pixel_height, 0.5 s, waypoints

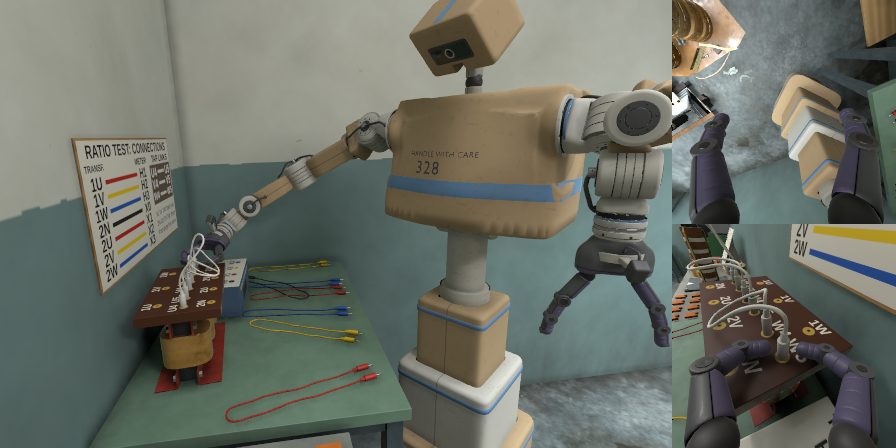R -400 335 952, -25 31 -92, -97 -2 26, 25, tips 0 -21 130, 0 21 130. L 391 295 497, 0 100 0, -96 0 28, 126, tips 0 75 146, 0 -74 147. Base. Camera 531, -1 23 97, 100 3 0

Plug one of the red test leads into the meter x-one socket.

R196259205500500500499t500500500i500501500 L602331236 B500500501
